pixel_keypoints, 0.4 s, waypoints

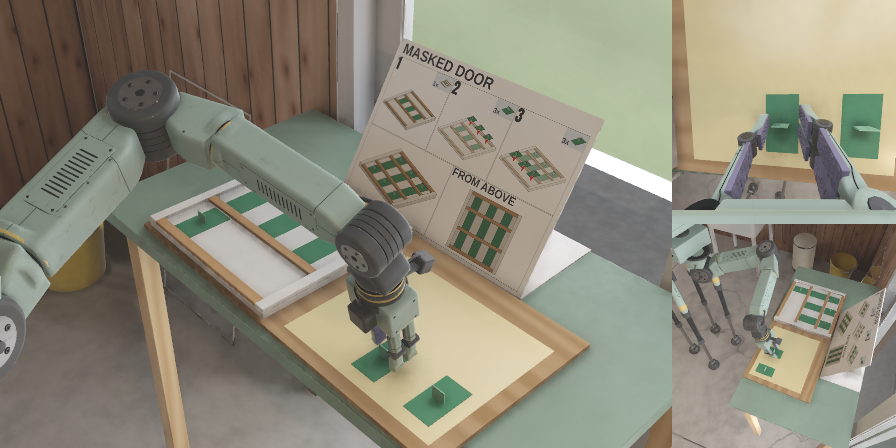R 76 168 1167, 13 61 78, 65 54 -53, 37. Camera 854, -1 -82 -58

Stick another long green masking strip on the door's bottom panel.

R545619507540668506567706506
